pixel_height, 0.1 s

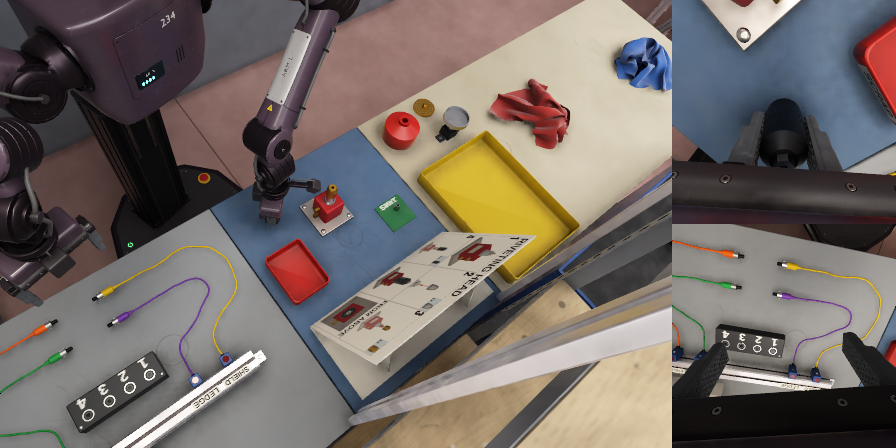R -329 761 256, 0 100 0, 60 0 80, 110. L -15 1028 513, 0 100 0, -10 0 -100, 36. Base. Camera 1061, 12 90 43, 99 -13 0

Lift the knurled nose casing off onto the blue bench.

R066270300500500500500 L272212033500500500512 B500500500
